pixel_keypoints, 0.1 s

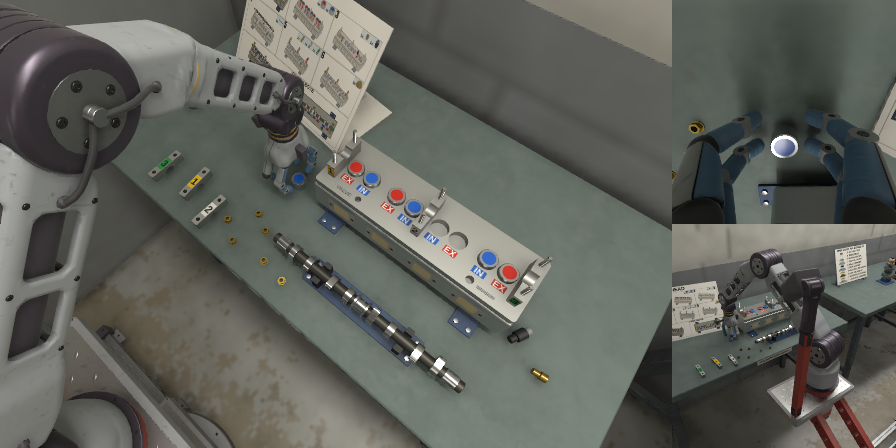R -98 -114 864, 2 43 90, 64 -70 32, 47, tips 19 -31 146, 18 31 146, -18 32 146, -18 -32 146. Base. Camera 1639, -1 -42 -91

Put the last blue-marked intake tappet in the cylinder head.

R450374491448436494466411491t500499500i500501500m500501500r500500500
